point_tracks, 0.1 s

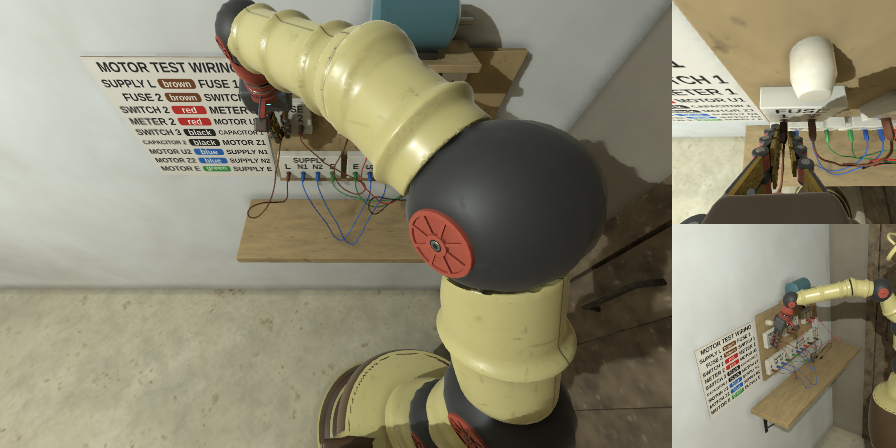R -135 -230 663, -1 17 98, 100 -2 1, 12. Base. Camera 742, 0 -59 -81
0: (269.6, 100.5, 0.545)
1: (274.4, 130.8, 0.663)
2: (287.1, 130.6, 0.664)
base: (0.000, 0.000, 0.000)

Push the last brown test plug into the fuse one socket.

0: (270.2, 98.4, 0.551)
1: (277.1, 128.1, 0.669)
2: (285.1, 128.0, 0.669)
